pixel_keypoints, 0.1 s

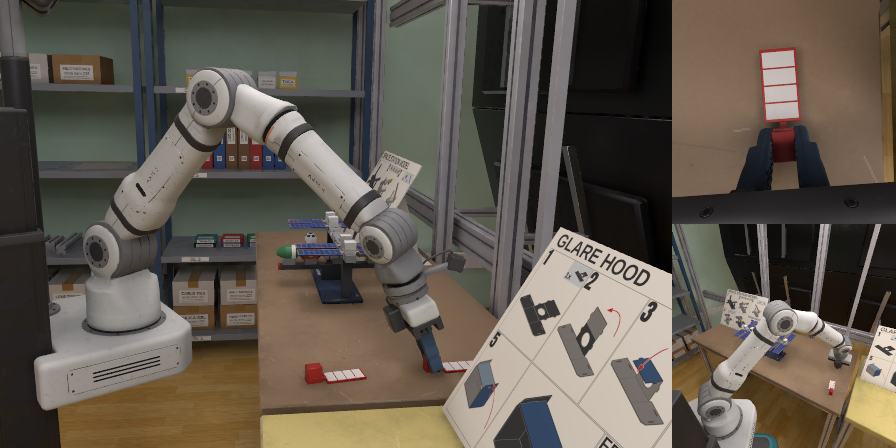R 155 220 946, 34 90 26, 20 20 -96, 17. Base. Camera 429, 2 -98 -21

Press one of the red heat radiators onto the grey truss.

R572586497592679490596687505 B500500500
